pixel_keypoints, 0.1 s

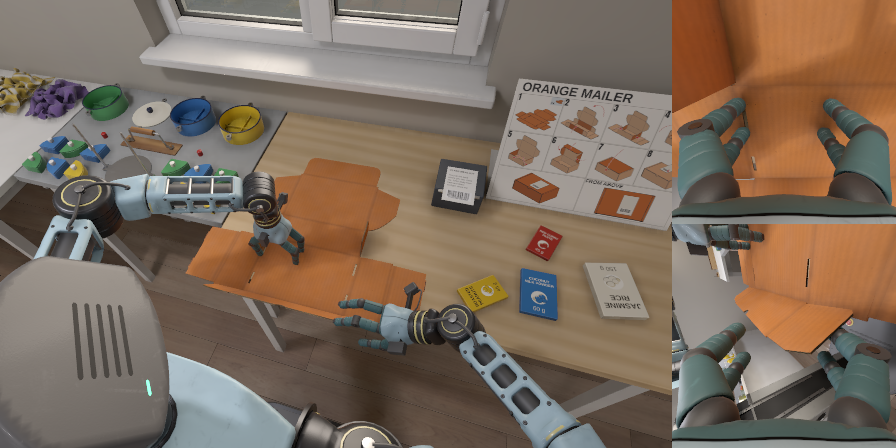R 39 205 782, -79 12 60, 54 60 59, 80, tips 19 -48 131, 19 48 131, -19 48 131, -19 -48 131. L -140 66 957, 8 58 81, 95 20 -23, 80, tips 19 49 131, 19 -48 131, -19 -48 131, -19 48 131. Base. Camera 821, -7 -58 -81

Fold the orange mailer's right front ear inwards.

R570622522507605523530636517t500501499i500500500m500501500r500500500 L434499506461546507428534505t500498500i500500499m500502501r500503500 B500500500
